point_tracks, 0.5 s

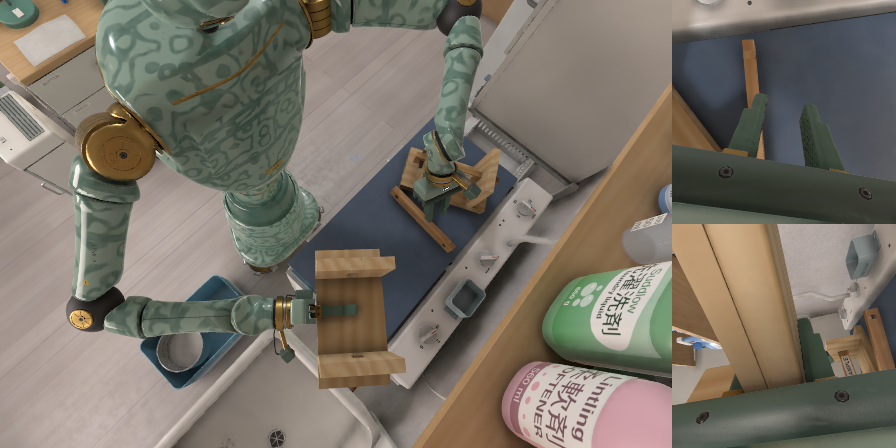R 30 180 672, 100 -2 9, -8 28 96, 26. L 254 -26 816, 15 65 75, -90 40 -17, 32. Base. Camera 1776, 7 -29 -95
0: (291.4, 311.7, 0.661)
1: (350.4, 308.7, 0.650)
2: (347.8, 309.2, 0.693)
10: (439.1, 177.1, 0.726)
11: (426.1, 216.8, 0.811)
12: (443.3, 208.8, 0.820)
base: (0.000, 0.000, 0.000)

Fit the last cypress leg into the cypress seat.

0: (297.1, 313.5, 0.661)
1: (355.1, 325.4, 0.645)
2: (352.9, 325.1, 0.679)
10: (437.6, 190.3, 0.812)
11: (432.7, 225.2, 0.896)
12: (445.2, 213.8, 0.908)
